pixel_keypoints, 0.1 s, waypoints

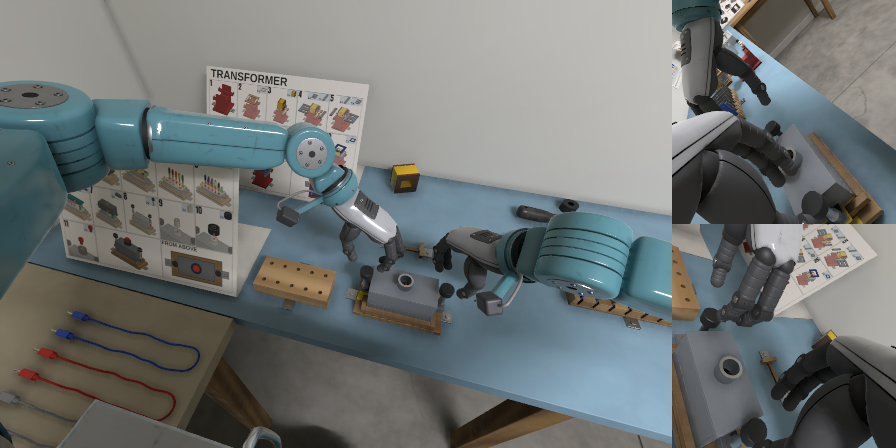R 194 89 509, 0 67 75, -30 -71 64, 39, tips 15 20 124, 24 73 125, 6 74 125. L 56 60 537, 0 67 74, -96 -21 19, 37, tips 15 -21 124, 24 -73 125, 7 -73 125. Base. Head 15 48. Camera 576, 0 -67 -74

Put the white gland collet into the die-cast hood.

R640508501624599503607559497t500500500i501501500m500500500 L537474490517542491546552493t500500500i500500500m500500500 B500499500
